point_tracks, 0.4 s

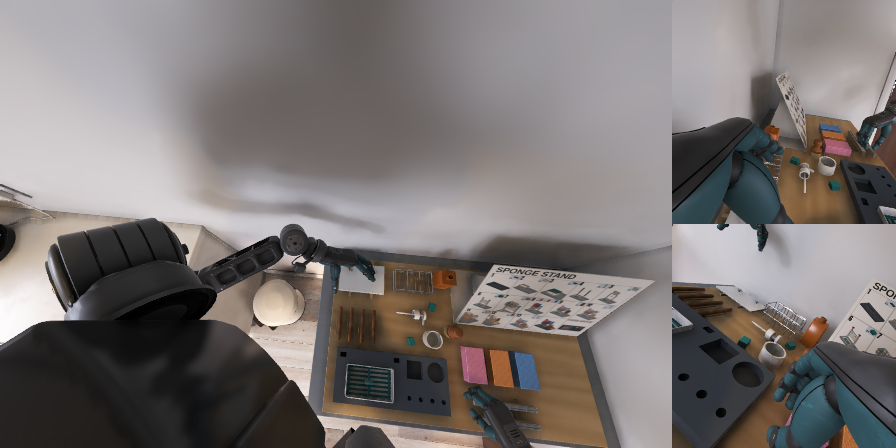R 393 521 647, -15 26 95, -14 -96 24, 26, tips 15 26 124, 24 67 125, 6 67 125, -10 40 66. L 50 175 658, 31 84 43, -94 34 2, 96, tips 15 12 123, 21 -106 124, 4 -106 125, -13 -107 122. Base. Camera 886, 0 -39 -92
0: (507.6, 428.7, 0.533)
1: (473.2, 412.6, 0.642)
2: (468.7, 394.2, 0.653)
3: (0.015, 0.026, 0.124)
4: (0.024, 0.067, 0.125)
5: (0.006, 0.067, 0.125)
6: (-0.010, 0.040, 0.066)
10: (339.7, 250.3, 0.606)
11: (333.5, 289.2, 0.659)
12: (370.7, 276.0, 0.657)
13: (0.015, 0.012, 0.123)
14: (0.021, -0.106, 0.124)
15: (0.004, -0.106, 0.125)
16: (-0.013, -0.107, 0.122)
base: (0.000, 0.000, 0.000)

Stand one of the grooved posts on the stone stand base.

0: (556.8, 430.8, 0.531)
1: (511.2, 420.6, 0.631)
2: (507.2, 400.6, 0.648)
6: (-0.010, 0.041, 0.065)
10: (339.7, 250.2, 0.606)
11: (333.5, 289.2, 0.659)
12: (370.7, 275.9, 0.657)
